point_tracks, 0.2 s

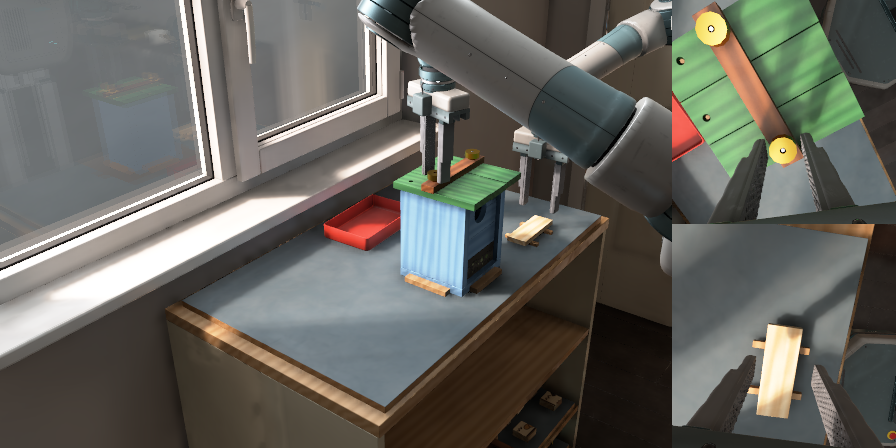R 459 -48 1647, 4 89 45, 76 27 -59, 63. L 190 -99 1387, 4 89 45, 49 38 -79, 38. Base. Camera 816, -4 -89 -45
0: (543.1, 152.1, 1.593)
1: (521.4, 197.2, 1.672)
2: (555.3, 206.5, 1.623)
10: (436.4, 110.3, 1.332)
11: (444.2, 175.8, 1.364)
12: (426.0, 166.1, 1.409)
base: (0.000, 0.000, 0.000)

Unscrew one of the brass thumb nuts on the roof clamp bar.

0: (542.8, 152.2, 1.593)
1: (521.2, 197.3, 1.672)
2: (555.1, 206.6, 1.623)
10: (435.8, 110.5, 1.333)
11: (433.5, 177.7, 1.359)
12: (435.2, 164.6, 1.415)
